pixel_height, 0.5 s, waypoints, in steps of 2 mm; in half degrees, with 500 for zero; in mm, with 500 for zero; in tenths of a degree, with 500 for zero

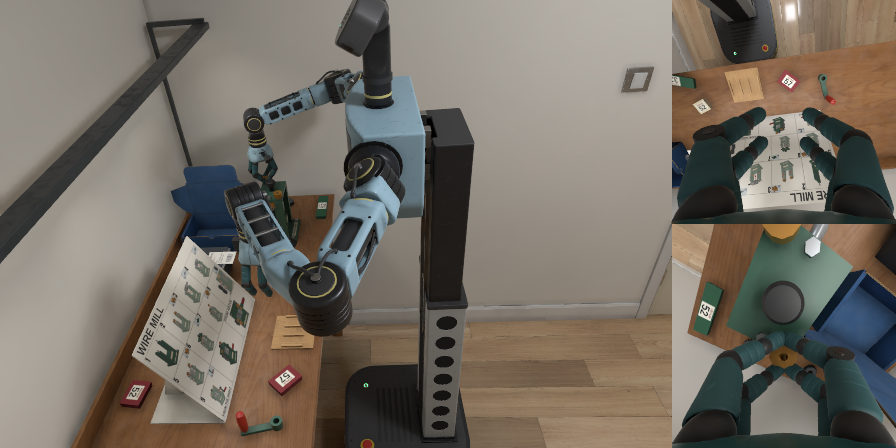R -327 891 1509, 0 100 0, -88 0 -47, 0, tips 20 -5 128, 19 6 128, -19 7 129, -19 -7 129. L -225 756 823, 1 100 0, -19 0 -98, 37, tips 19 27 131, 19 -26 131, -19 -26 131, -19 26 131. Base. Camera 1897, -5 59 80, 100 8 0

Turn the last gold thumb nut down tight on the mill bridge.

R264177503500644500500t499511495i500483490m500482490r500519490 L264281570500500500499i500500500m500500500r500499500 B500500500
